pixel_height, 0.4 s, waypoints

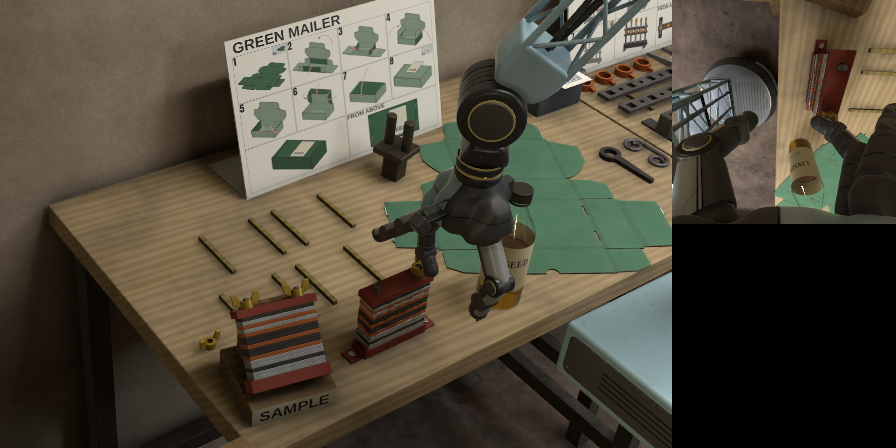R 232 890 1076, -1 100 1, -59 -1 81, 72, tips 0 -48 175, 30 124 157, 0 47 177, -30 125 157. Base. Camera 1030, 5 60 80, 100 -8 0

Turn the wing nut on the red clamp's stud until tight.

R427274138500500500497t500500500i500500500m500496500r500500500 B500500500
